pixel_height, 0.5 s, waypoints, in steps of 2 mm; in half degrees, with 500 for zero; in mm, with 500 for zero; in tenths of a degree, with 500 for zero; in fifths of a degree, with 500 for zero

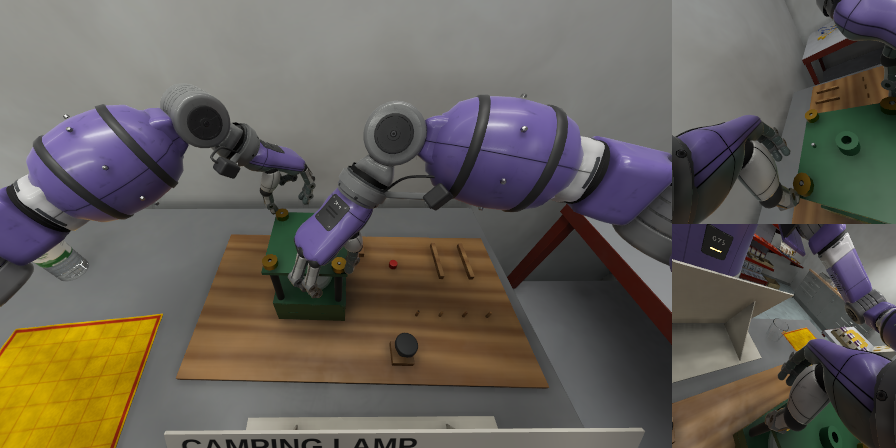R -9 351 216, 0 100 0, -82 0 -57, 47, tips 17 13 125, 24 75 126, 6 75 125, -10 40 66. L -89 350 387, 0 100 0, -82 0 -57, 48, tips 12 -13 124, 24 -75 125, 7 -76 126, -10 -40 66. Base. Head 0 47. Camera 1287, 0 73 68, 100 0 0

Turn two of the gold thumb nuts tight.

R311274468500500500491t497509499i500501500m500500500r500500499 L301203468500500500492t504492499r500500500 B500500500
